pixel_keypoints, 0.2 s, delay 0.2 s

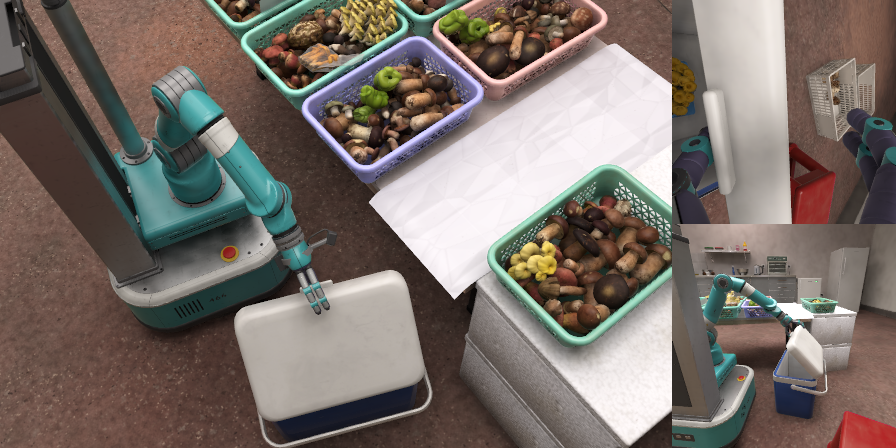R -35 149 1397, 42 87 26, 11 23 -97, 90, tips 0 -54 122, 10 51 123, -10 51 123. Camera 1773, -8 -51 -85

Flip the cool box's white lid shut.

R459531512479595511484621516t500503501i500500500m500500500
